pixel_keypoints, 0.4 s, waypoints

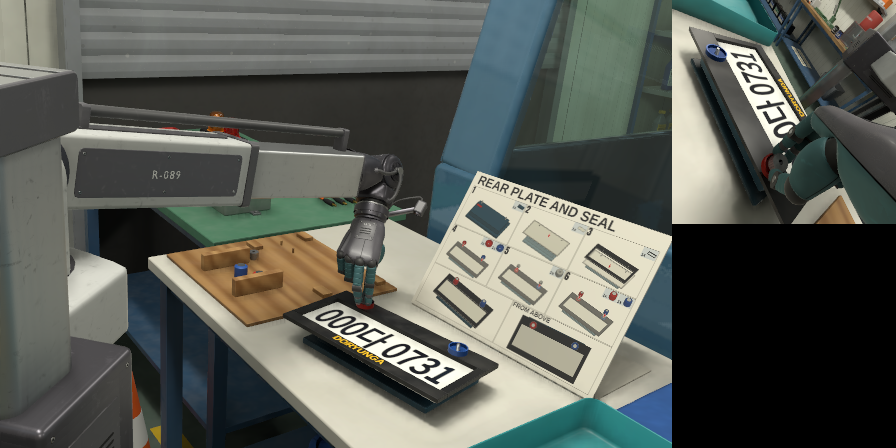R 54 129 1341, -8 94 34, -25 31 -92, 15, tips 15 32 122, 24 62 123, 6 62 123, -8 28 65, -17 31 56. Base. Camera 1444, 8 -94 -34

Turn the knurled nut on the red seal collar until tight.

R534511500530595502527610498t500499500i500501500m500501500r500500499l500500500 B500501500
